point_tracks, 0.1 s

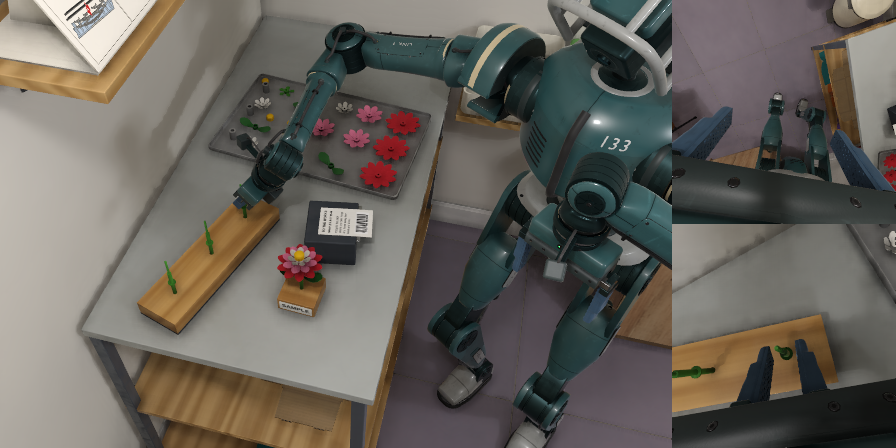R -199 -56 1482, -47 31 83, 53 -65 54, 26. L 309 89 969, 0 65 76, -69 -55 47, 110. Base. Camera 1197, 0 -65 -76
0: (264.5, 176.8, 1.383)
1: (236.6, 203.7, 1.470)
2: (249.3, 190.2, 1.495)
10: (576.4, 231.8, 0.878)
11: (516.5, 259.4, 1.000)
12: (593.5, 314.3, 0.939)
base: (0.000, 0.000, 0.000)

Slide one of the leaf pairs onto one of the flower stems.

0: (268.9, 170.3, 1.363)
1: (240.3, 198.1, 1.450)
2: (253.2, 184.5, 1.475)
10: (576.6, 231.9, 0.878)
11: (516.7, 259.6, 1.000)
12: (593.7, 314.5, 0.939)
